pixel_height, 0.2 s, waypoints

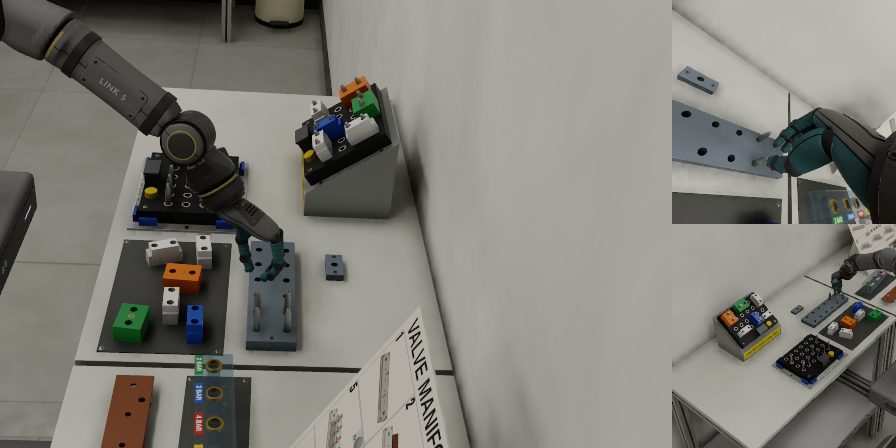R -47 785 1069, 0 100 0, 92 0 -38, 16, tips 13 25 105, 18 53 105, 4 53 105. Base. Camera 880, 4 55 84, 100 -8 0

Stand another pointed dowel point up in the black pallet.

R256292055500500500500t500500500i500500500m500500500 B500500500
